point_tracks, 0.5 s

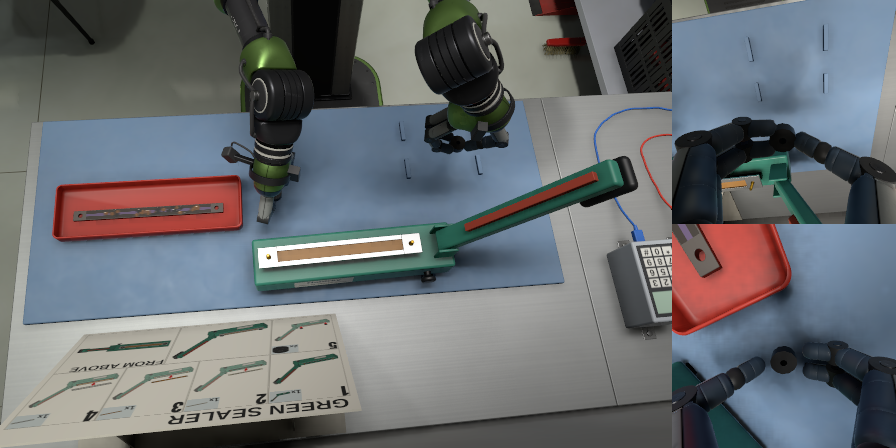R -111 -54 941, -7 31 95, 23 -92 32, 35, tips 0 -27 130, 12 26 131, -12 25 131. L 199 -127 847, -7 31 95, 99 15 2, 16, tips 0 18 129, 12 -16 130, -12 -15 130. Base. Camera 1756, 6 -32 -95
0: (271.0, 166.3, 0.827)
1: (270.2, 207.4, 0.932)
2: (278.4, 180.2, 0.949)
3: (0.000, -0.027, 0.130)
4: (0.012, 0.026, 0.131)
5: (-0.012, 0.025, 0.131)
10: (480.1, 108.0, 0.733)
11: (466.2, 147.7, 0.847)
12: (444.9, 144.4, 0.846)
13: (0.000, 0.018, 0.129)
14: (0.012, -0.016, 0.130)
15: (-0.012, -0.015, 0.130)
base: (0.000, 0.000, 0.000)

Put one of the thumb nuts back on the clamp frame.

0: (270.8, 166.7, 0.829)
1: (270.8, 205.4, 0.936)
2: (277.6, 182.7, 0.950)
3: (0.000, -0.022, 0.130)
4: (0.012, 0.021, 0.131)
5: (-0.012, 0.020, 0.131)
10: (480.1, 108.0, 0.733)
11: (461.7, 147.1, 0.847)
12: (449.4, 145.1, 0.846)
13: (0.000, 0.009, 0.124)
14: (0.012, -0.007, 0.126)
15: (-0.012, -0.010, 0.128)
